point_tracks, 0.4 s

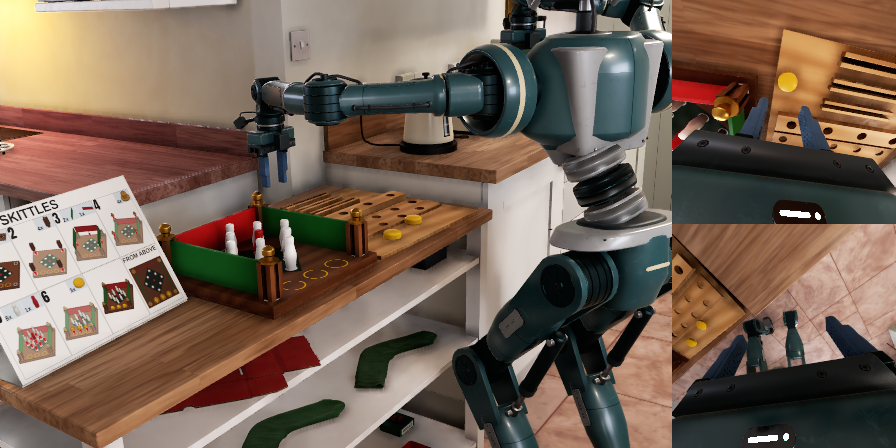R 472 -370 1945, 4 95 30, 89 -17 43, 110. L -146 -105 1810, 5 95 30, 66 -25 71, 43. Base. Camera 1295, -4 -95 -30
0: (522.3, 28.5, 1.909)
1: (500.5, 79.5, 1.917)
2: (540.6, 74.8, 1.973)
10: (269.6, 128.4, 1.774)
11: (282.9, 175.9, 1.832)
12: (263.6, 181.6, 1.787)
base: (0.000, 0.000, 0.000)

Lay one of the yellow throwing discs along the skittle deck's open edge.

0: (522.3, 28.5, 1.909)
1: (500.5, 79.5, 1.917)
2: (540.6, 74.9, 1.973)
10: (270.9, 148.8, 1.797)
11: (283.5, 194.9, 1.856)
12: (265.0, 201.2, 1.811)
